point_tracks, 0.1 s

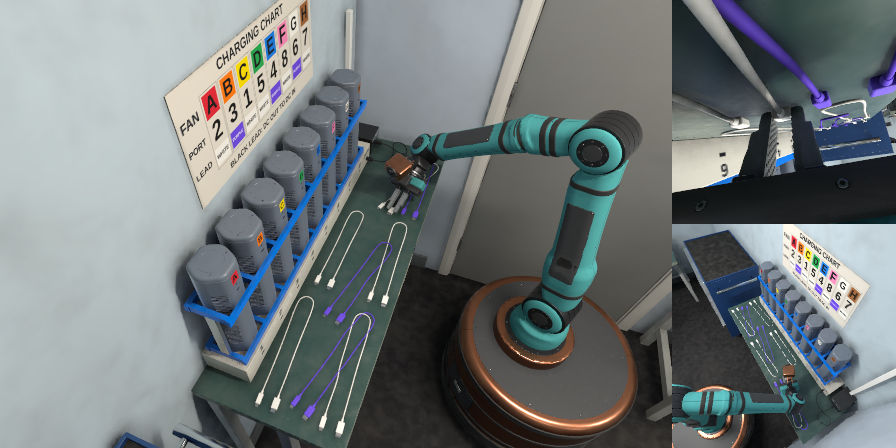R 191 -55 1426, -50 87 3, 79 46 -41, 15. Camera 1833, 0 -66 -75
0: (410.1, 175.5, 1.423)
1: (387.8, 204.3, 1.434)
2: (396.5, 209.0, 1.419)

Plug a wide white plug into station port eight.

0: (410.9, 171.3, 1.411)
1: (389.6, 201.0, 1.419)
2: (394.6, 203.7, 1.411)
